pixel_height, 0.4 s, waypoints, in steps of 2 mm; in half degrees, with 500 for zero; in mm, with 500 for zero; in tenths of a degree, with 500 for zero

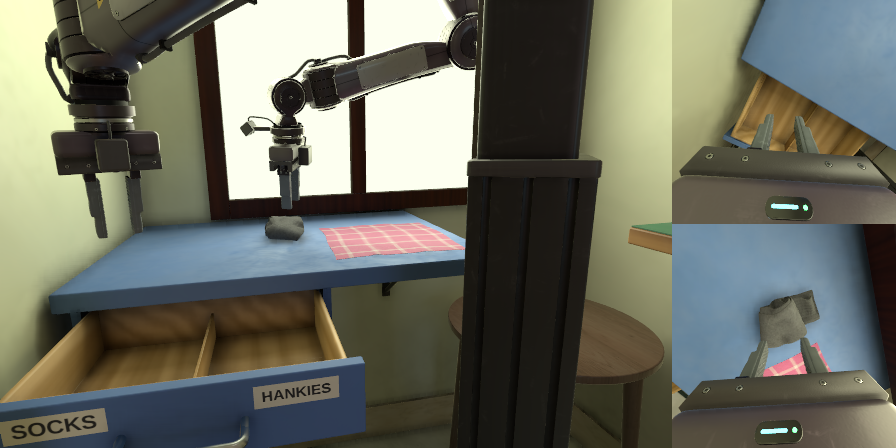R -99 115 816, -3 98 18, 19 -17 97, 46. L -287 99 496, -5 100 8, 81 0 59, 30. Base. Camera 941, -1 21 98, 100 3 0

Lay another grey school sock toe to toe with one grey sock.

R291227383500508500500 L118224421500500500500 B500500500
